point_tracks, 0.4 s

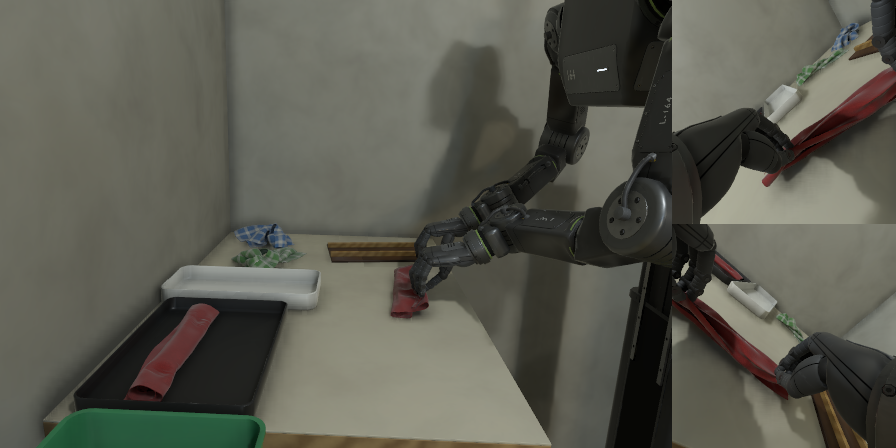R 201 82 1082, -37 90 22, -92 -38 3, 0, tips 13 42 100, 17 48 104, 4 47 104, -10 44 102, -23 45 92. L 166 123 929, -35 89 30, 92 38 -4, 0, tips 14 -38 103, 18 -49 106, 4 -46 104, -11 -42 102, -23 -44 92. Base. Camera 373, 2 -97 -24
0: (448.2, 210.8, 1.056)
1: (429.9, 261.8, 1.082)
2: (421.5, 258.3, 1.083)
3: (0.013, 0.042, 0.100)
4: (0.017, 0.048, 0.104)
5: (0.004, 0.047, 0.104)
6: (-0.010, 0.044, 0.102)
7: (-0.023, 0.045, 0.092)
10: (448.9, 232.1, 0.893)
11: (427.0, 289.6, 0.928)
12: (417.3, 285.5, 0.929)
13: (0.014, -0.038, 0.103)
14: (0.018, -0.049, 0.106)
15: (0.004, -0.046, 0.104)
16: (-0.011, -0.042, 0.102)
17: (-0.023, -0.044, 0.092)
base: (0.000, 0.000, 0.000)

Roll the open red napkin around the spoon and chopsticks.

0: (454.0, 216.2, 1.056)
1: (435.5, 266.8, 1.083)
2: (427.1, 263.4, 1.084)
3: (0.014, 0.050, 0.096)
4: (0.017, 0.040, 0.101)
5: (0.004, 0.044, 0.103)
10: (455.5, 236.5, 0.892)
11: (433.4, 293.9, 0.928)
12: (423.7, 289.9, 0.928)
13: (0.015, -0.053, 0.096)
14: (0.017, -0.036, 0.101)
15: (0.004, -0.043, 0.103)
16: (-0.011, -0.043, 0.102)
17: (-0.023, -0.045, 0.092)
